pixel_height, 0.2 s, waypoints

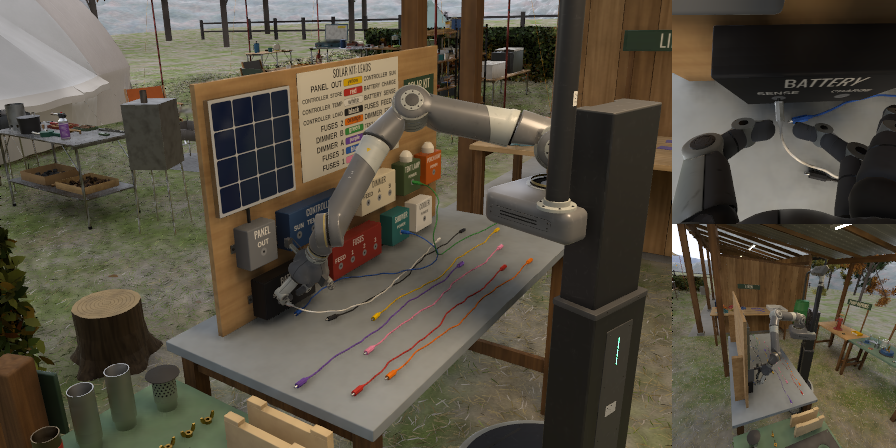R -153 777 1603, -41 83 37, 67 0 74, 21, tips 0 -23 158, 30 125 157, 0 21 160, -30 124 157. Base. Camera 851, -1 33 94, 100 4 0

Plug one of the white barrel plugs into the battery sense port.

R293292087511499512499t500501500i500500499m500501500r500500500 B500500500
